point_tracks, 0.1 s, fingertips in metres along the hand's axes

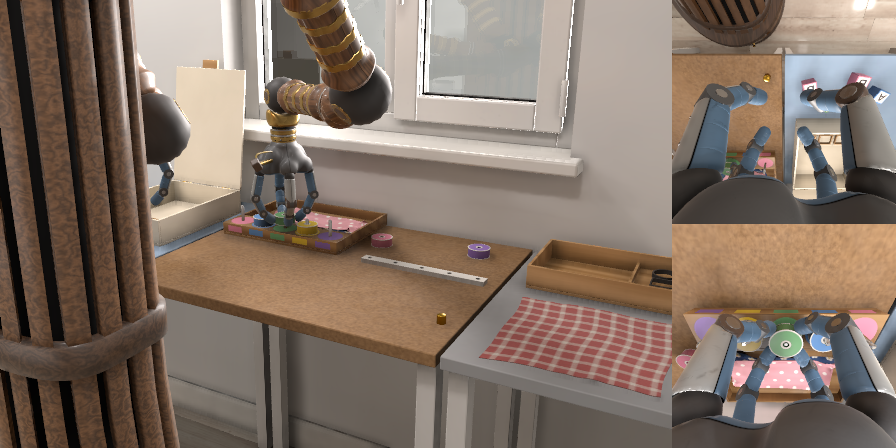R -119 -20 1698, 1 95 30, -26 -29 92, 43, tips 0 -29 178, 33 0 178, 0 34 178, -30 0 178. L -432 -54 1528, 0 95 30, -96 8 -25, 70, tips 0 45 179, 45 0 178, 0 -45 179, -45 0 179. Base. Camera 560, 0 -95 -30
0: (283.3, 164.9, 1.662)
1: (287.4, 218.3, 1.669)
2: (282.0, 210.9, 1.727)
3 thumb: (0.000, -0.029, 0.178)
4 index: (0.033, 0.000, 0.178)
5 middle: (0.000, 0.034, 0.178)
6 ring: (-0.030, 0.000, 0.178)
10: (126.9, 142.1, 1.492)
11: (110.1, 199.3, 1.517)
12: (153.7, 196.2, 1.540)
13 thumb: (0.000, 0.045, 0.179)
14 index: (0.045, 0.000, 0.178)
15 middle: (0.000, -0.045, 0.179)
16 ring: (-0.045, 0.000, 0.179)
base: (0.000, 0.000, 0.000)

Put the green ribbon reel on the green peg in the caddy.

0: (283.3, 167.0, 1.663)
1: (286.7, 219.5, 1.677)
2: (282.6, 213.7, 1.722)
3 thumb: (0.000, -0.018, 0.173)
4 index: (0.015, 0.001, 0.170)
5 middle: (0.000, 0.018, 0.171)
6 ring: (-0.014, -0.002, 0.170)
10: (127.0, 142.1, 1.492)
11: (110.1, 199.3, 1.517)
12: (153.9, 196.2, 1.540)
14 index: (0.044, 0.000, 0.178)
15 middle: (0.000, -0.045, 0.178)
